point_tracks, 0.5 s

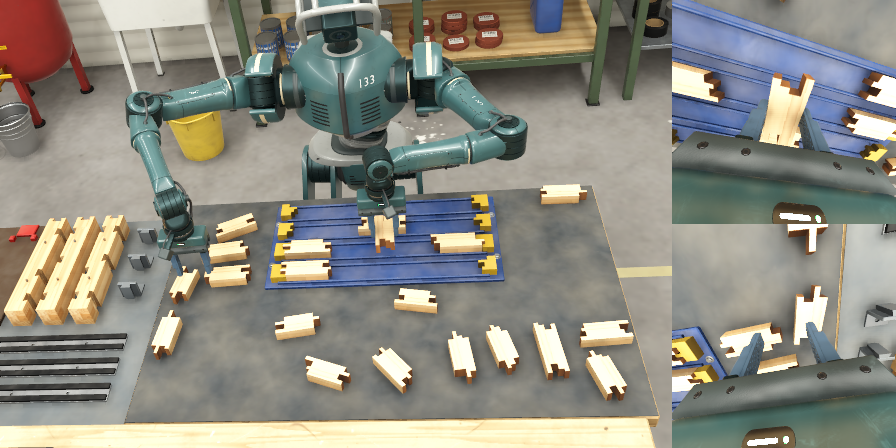R -344 109 1798, 13 74 66, -99 10 8, 59. L 117 17 1782, 12 73 68, -99 7 10, 43. Base. Camera 1332, -12 -72 -68
0: (180.0, 231.8, 1.719)
1: (209.1, 266.6, 1.795)
2: (177.1, 269.6, 1.801)
10: (379.7, 192.2, 1.701)
11: (370.4, 230.8, 1.785)
12: (396.7, 229.0, 1.779)
base: (0.000, 0.000, 0.000)

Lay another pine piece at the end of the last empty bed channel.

0: (166.8, 238.7, 1.736)
1: (195.0, 275.4, 1.807)
2: (165.5, 272.3, 1.827)
10: (335.7, 169.7, 1.774)
11: (334.0, 202.2, 1.871)
12: (348.5, 211.6, 1.840)
